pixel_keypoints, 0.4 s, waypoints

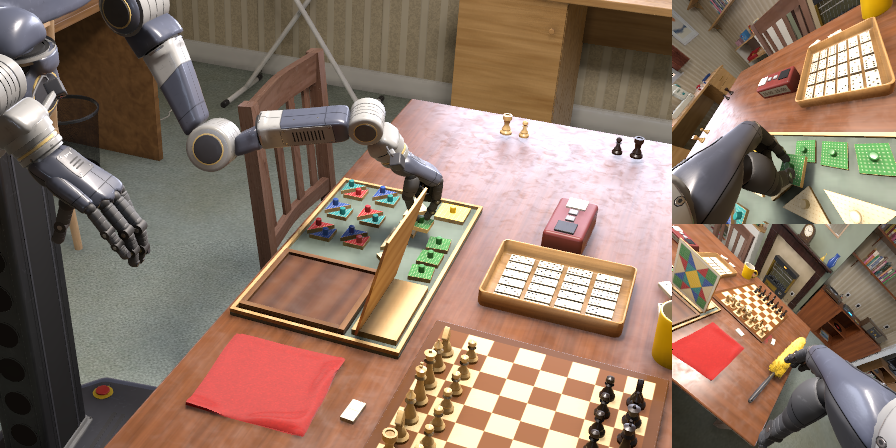R -307 23 1255, -2 86 51, 97 14 -20, 96, tips 15 -12 123, 21 106 124, 4 106 125, -13 107 122, -28 104 102. L 168 -18 1910, -1 86 50, -96 12 -23, 0, tips 15 -36 124, 16 -59 126, 6 -44 66, -10 -41 59, -21 -41 53. Base. Camera 1024, 2 -86 -51

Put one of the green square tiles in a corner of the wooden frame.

R255403501224517501306536500 L553428466547512468553510467t501494498i501507498m500500501r499499499l500500500 B500500500
